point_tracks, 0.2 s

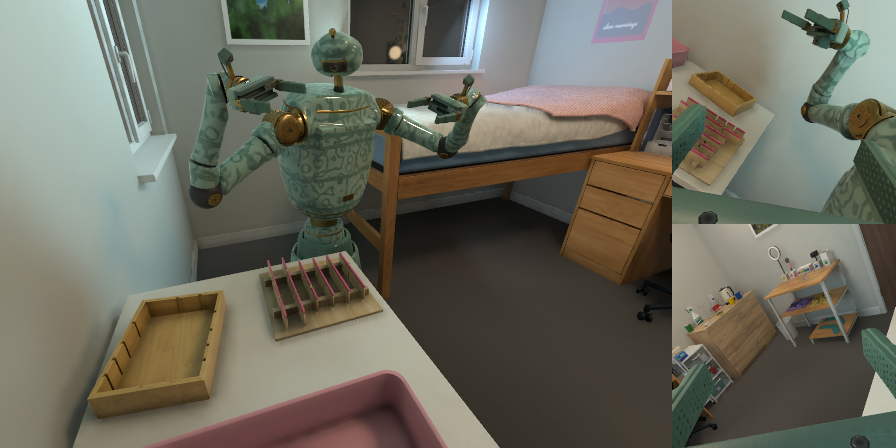R -115 -278 688, 83 29 -48, -55 58 -60, 110. L 265 -336 937, -85 30 -43, -52 -60 61, 110. Base. Camera 520, -1 -90 -44
0: (245.1, 91.4, 0.746)
1: (301.0, 86.7, 0.727)
2: (262.5, 107.1, 0.649)
10: (451.3, 105.2, 0.989)
11: (409.2, 102.7, 0.977)
12: (439.3, 119.5, 0.898)
base: (0.000, 0.000, 0.000)

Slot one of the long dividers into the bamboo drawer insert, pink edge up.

0: (245.2, 91.4, 0.746)
1: (301.1, 86.6, 0.727)
2: (262.5, 106.9, 0.649)
10: (451.4, 105.2, 0.989)
11: (409.3, 102.7, 0.977)
12: (439.4, 119.4, 0.898)
base: (0.013, 0.007, -0.023)
